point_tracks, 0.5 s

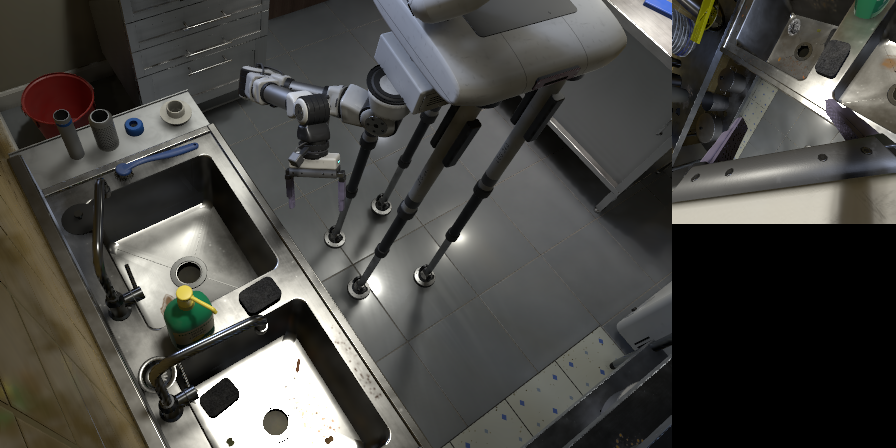R -46 -47 1332, 3 92 39, -97 -6 21, 110. Base. Camera 1629, 15 -48 -86
0: (313.4, 154.1, 1.285)
1: (342.4, 204.6, 1.318)
2: (289.3, 201.6, 1.345)
base: (0.000, 0.000, 0.000)

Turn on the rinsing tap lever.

0: (313.3, 154.1, 1.285)
1: (342.3, 204.7, 1.318)
2: (289.2, 201.7, 1.346)
base: (0.032, -0.079, -0.037)
